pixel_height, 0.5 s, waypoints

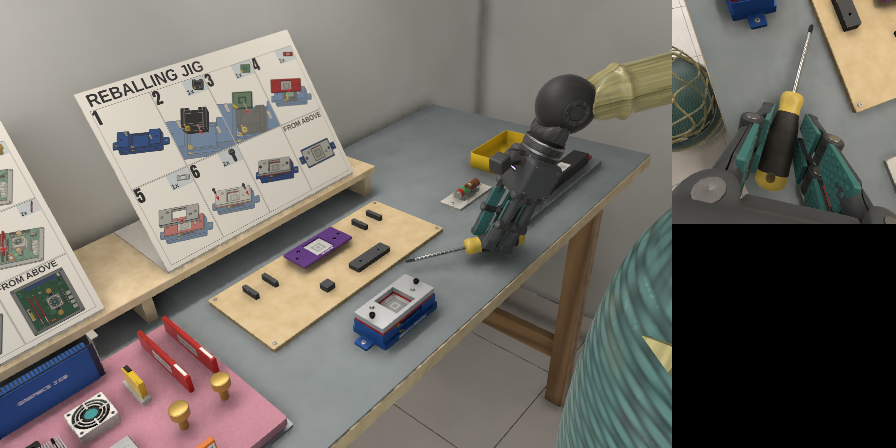R 215 528 778, -42 91 -7, -16 0 99, 32. Camera 570, -5 53 85, 100 9 0

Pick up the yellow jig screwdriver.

R497213090507474475491
